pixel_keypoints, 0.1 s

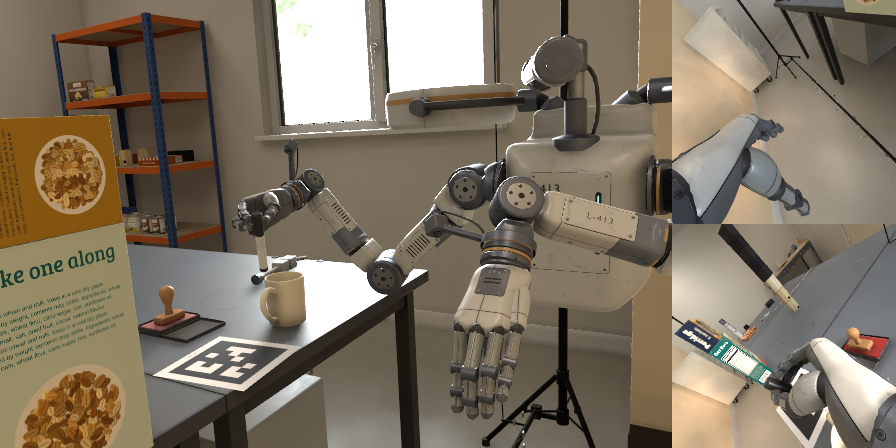R -150 -6 1092, 9 38 -92, -98 17 -3, 14, tips 15 30 124, 24 58 126, 7 61 125, -10 43 56, -22 42 51. L 171 187 684, 7 98 17, 53 -18 82, 96, tips 15 12 123, 21 -106 124, 4 -106 125, -13 -107 122, -28 -104 102. Camera 1136, -7 -98 -17

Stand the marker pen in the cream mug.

R429465519436483518426485516t503521493i497488496m499491496r500499501l500500500
